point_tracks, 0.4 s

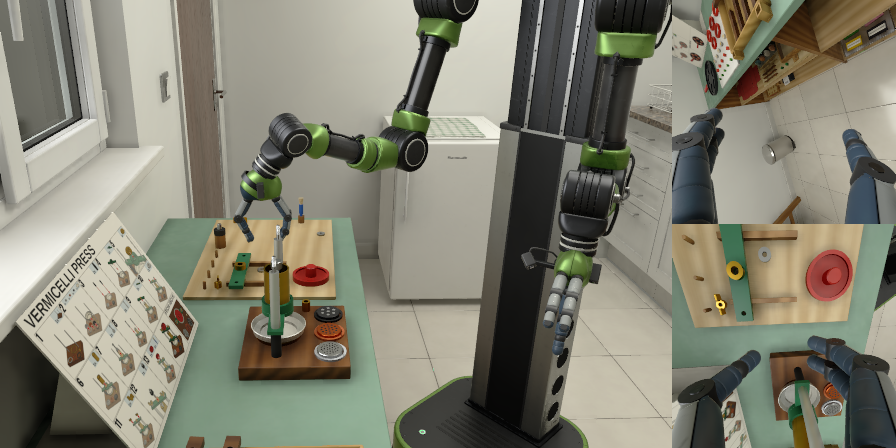R -159 23 1331, 4 93 37, 100 -7 7, 51, tips 0 -35 145, 12 34 147, -12 33 146. L 359 179 954, -34 88 -33, 33 44 84, 126, tips 0 75 145, 12 -74 147, -12 -74 147. Base. Camera 683, 1 -93 -37
0: (259.9, 182.7, 1.286)
1: (248.7, 234.4, 1.329)
2: (280.1, 232.3, 1.333)
3: (0.000, -0.035, 0.145)
4: (0.012, 0.034, 0.147)
5: (-0.012, 0.033, 0.146)
10: (572.6, 266.4, 0.993)
11: (557.3, 345.4, 1.015)
12: (556.3, 320.0, 0.893)
13: (0.000, 0.075, 0.145)
14: (0.012, -0.074, 0.147)
15: (-0.012, -0.074, 0.147)
base: (0.000, 0.000, 0.000)

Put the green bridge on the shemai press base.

0: (240.2, 197.4, 1.379)
1: (229.9, 243.9, 1.428)
2: (258.5, 244.6, 1.421)
5: (-0.012, 0.034, 0.146)
